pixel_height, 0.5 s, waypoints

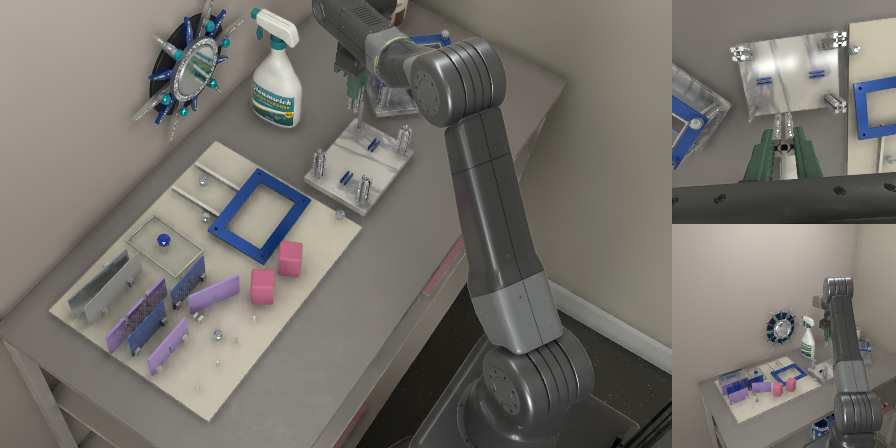R 136 1244 1131, 0 100 -1, -58 -1 -82, 19. Base. Camera 1445, 6 83 55, 100 -8 0

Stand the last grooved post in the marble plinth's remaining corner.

R366078166501495500481
